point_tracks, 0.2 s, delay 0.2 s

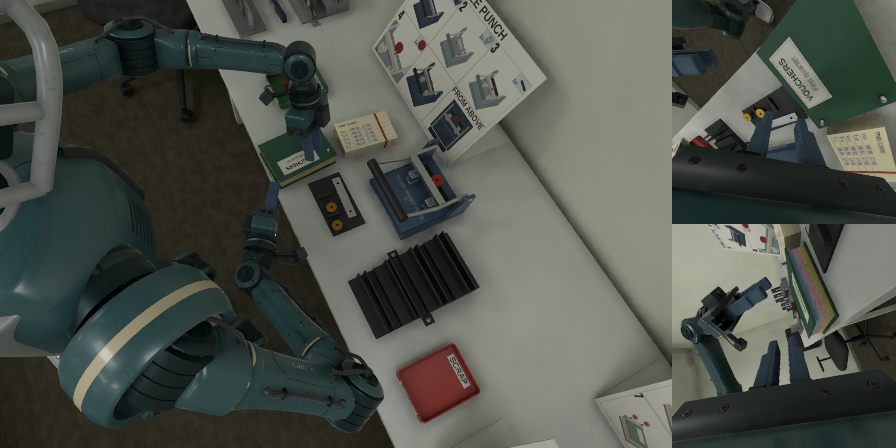R -136 -74 943, 13 -88 45, -15 43 89, 12. L -51 -166 973, 8 69 72, 41 -68 61, 29. Base. Camera 1745, 5 -38 -93
0: (261.7, 238.5, 0.889)
1: (273.1, 185.4, 0.929)
2: (272.9, 192.7, 0.958)
10: (305.2, 102.0, 0.888)
11: (317.0, 143.4, 0.988)
12: (307.5, 155.9, 0.958)
base: (0.000, 0.000, 0.000)

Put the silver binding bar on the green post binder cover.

0: (262.3, 238.9, 0.890)
1: (273.6, 185.7, 0.929)
2: (273.4, 193.1, 0.958)
10: (305.3, 102.5, 0.887)
11: (317.2, 143.8, 0.988)
12: (307.7, 156.3, 0.958)
base: (0.020, -0.027, -0.084)
